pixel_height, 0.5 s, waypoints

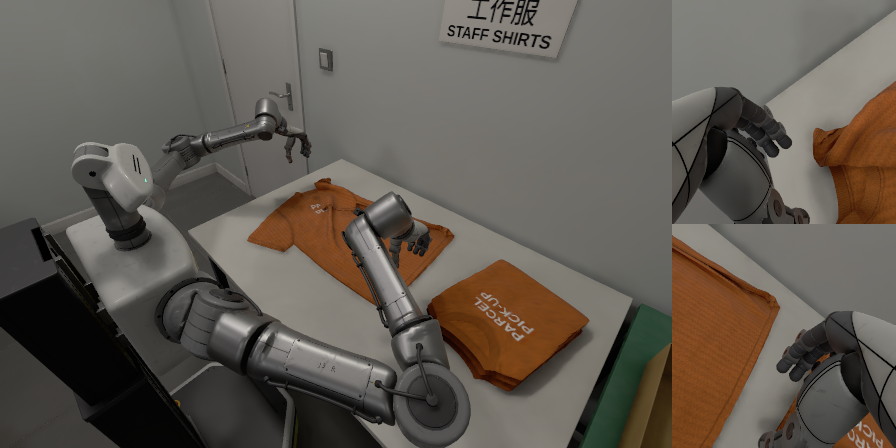R 169 608 617, 1 100 0, 71 -1 70, 62, tips 12 12 134, 24 90 135, 6 90 135, -12 90 131. L -161 612 1191, 0 100 -1, -71 -1 -70, 62, tips 12 -12 134, 25 -90 136, 7 -90 136, -12 -90 132. Base. Camera 792, -1 63 78, 100 2 0

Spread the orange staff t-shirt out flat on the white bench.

R399266079501497500501t500500500i500501500m501500500r500500500 L290189079502515499500t500500500i500499500m500500500
